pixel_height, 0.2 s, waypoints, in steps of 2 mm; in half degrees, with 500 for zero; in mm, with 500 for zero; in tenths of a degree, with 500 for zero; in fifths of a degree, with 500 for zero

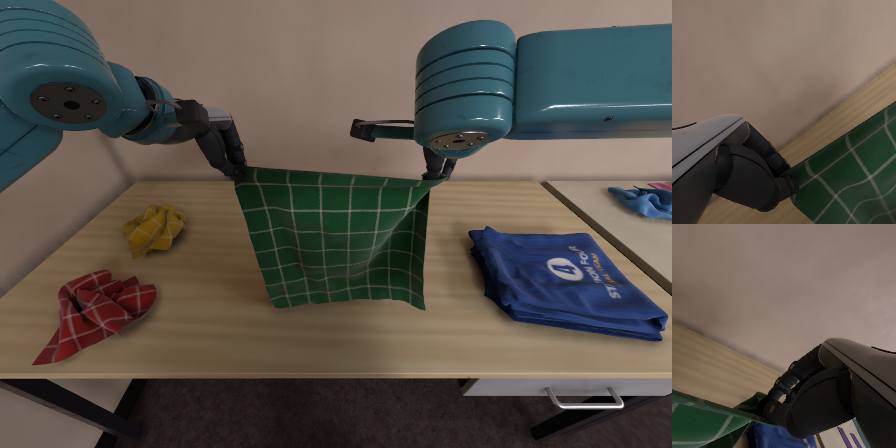R 161 198 358, 16 94 29, 48 -33 82, 0, tips 20 41 123, 23 57 126, 4 52 123. L -153 198 359, 19 96 18, -7 20 -98, 0, tips 15 -45 122, 17 -54 125, 4 -49 123. Base. Head 0 40. Camera 1342, 0 64 77, 100 0 0

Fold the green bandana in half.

R435179563493503503501t499522490i497481492m500496498 L241179562495500500500t504479490i503518492m501504498
